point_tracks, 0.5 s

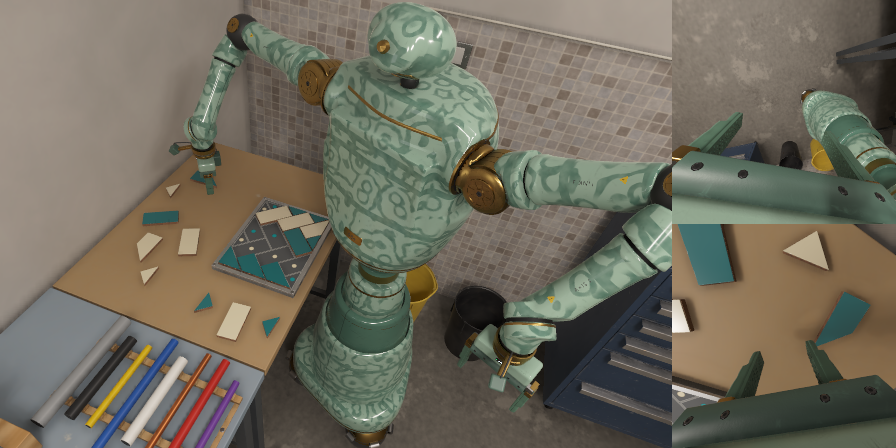R -404 -128 1448, -9 69 72, -31 -71 64, 59. L 297 308 889, -9 72 69, -68 -55 48, 110. Base. Camera 1808, 8 -72 -69
0: (203.3, 152.3, 1.361)
1: (209.4, 190.9, 1.423)
2: (206.1, 174.6, 1.473)
10: (509.2, 349.0, 0.806)
11: (460.3, 358.3, 0.920)
12: (516.8, 406.1, 0.857)
base: (0.000, 0.000, 0.000)

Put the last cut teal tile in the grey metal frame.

0: (191.3, 134.1, 1.438)
1: (190.6, 171.6, 1.493)
2: (201.8, 158.1, 1.549)
10: (509.2, 349.0, 0.805)
11: (460.3, 358.3, 0.920)
12: (516.8, 406.1, 0.857)
base: (0.000, 0.000, 0.001)
